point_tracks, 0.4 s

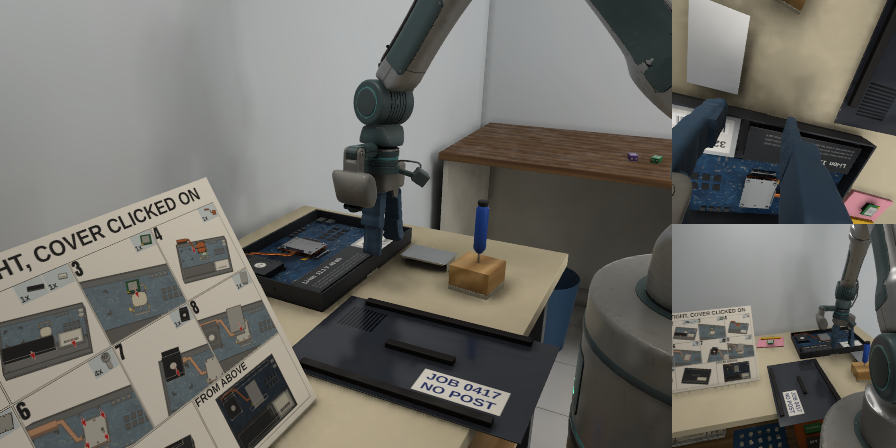R 66 40 1078, -5 97 25, -52 19 -83, 67. Base. Camera 471, -1 -94 -35
0: (377.5, 178.2, 1.047)
1: (384.2, 240.4, 1.114)
2: (361.0, 251.6, 1.042)
base: (0.000, 0.000, 0.000)

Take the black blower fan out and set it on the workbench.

0: (317.1, 178.0, 1.033)
1: (328.5, 240.2, 1.102)
2: (301.0, 252.6, 1.030)
